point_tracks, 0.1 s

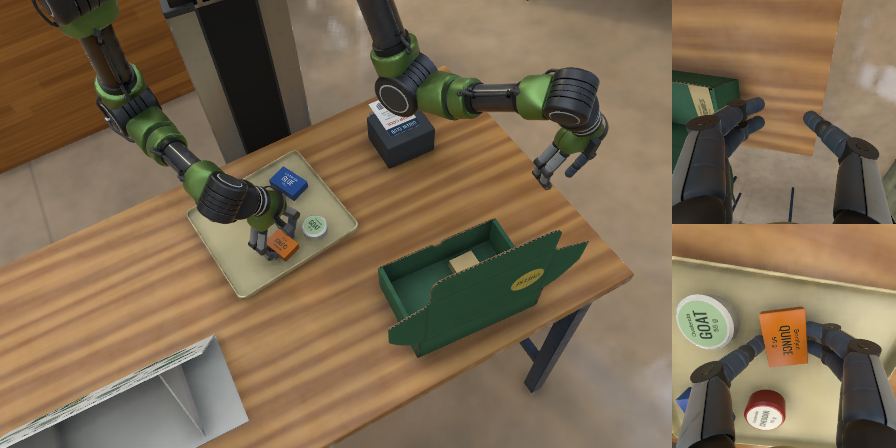R -118 39 1317, 19 59 79, -68 65 -33, 40, tips 0 -27 145, 12 29 147, -12 31 146. L 432 -95 1194, -6 58 81, 92 -28 27, 42, tips 0 31 146, 12 -29 147, -12 -29 147. Base. Camera 1141, -10 -53 -84
0: (264.6, 206.8, 1.223)
1: (289.8, 231.8, 1.327)
2: (269.9, 250.2, 1.307)
3: (0.000, -0.027, 0.145)
4: (0.012, 0.029, 0.147)
5: (-0.012, 0.031, 0.146)
10: (580.7, 130.6, 1.097)
11: (570.0, 169.9, 1.202)
12: (543.7, 178.3, 1.185)
13: (0.000, 0.031, 0.146)
14: (0.012, -0.029, 0.147)
15: (-0.012, -0.029, 0.147)
base: (0.000, 0.000, 0.000)

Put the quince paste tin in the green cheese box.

0: (263.6, 200.7, 1.202)
1: (287.0, 228.8, 1.304)
2: (271.5, 242.9, 1.289)
3: (0.000, -0.016, 0.142)
4: (0.012, 0.015, 0.143)
5: (-0.012, 0.025, 0.145)
10: (580.7, 130.5, 1.097)
11: (570.0, 169.8, 1.202)
12: (543.8, 178.2, 1.185)
14: (0.012, -0.029, 0.146)
